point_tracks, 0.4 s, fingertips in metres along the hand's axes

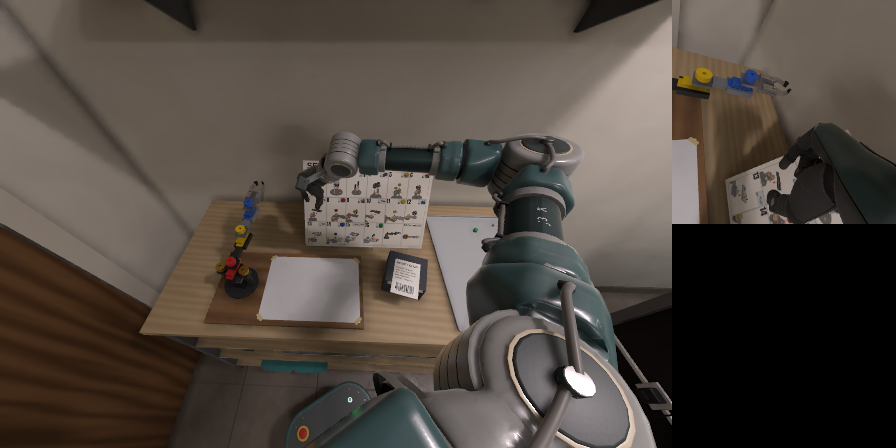R -70 -65 653, 0 64 77, -71 -54 44, 16, tips 15 25 124, 15 68 125, 6 43 74, -10 40 66, -22 39 59. Base. Head -29 50. Camera 685, 0 -64 -77
0: (307.4, 166.6, 0.561)
1: (315.3, 203.9, 0.645)
2: (307.1, 197.8, 0.661)
3 thumb: (0.015, 0.025, 0.124)
4 index: (0.015, 0.068, 0.125)
5 middle: (0.006, 0.043, 0.074)
6 ring: (-0.010, 0.040, 0.066)
7 little: (-0.022, 0.039, 0.059)
base: (0.000, 0.000, 0.000)
head: (-0.507, 0.871)

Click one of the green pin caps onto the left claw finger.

0: (345.5, 174.7, 0.565)
1: (346.2, 210.4, 0.651)
2: (342.1, 205.3, 0.664)
3 thumb: (0.016, 0.031, 0.123)
4 index: (0.016, 0.060, 0.124)
5 middle: (0.006, 0.043, 0.073)
6 ring: (-0.010, 0.040, 0.065)
7 little: (-0.021, 0.039, 0.058)
head: (-0.506, 0.872)
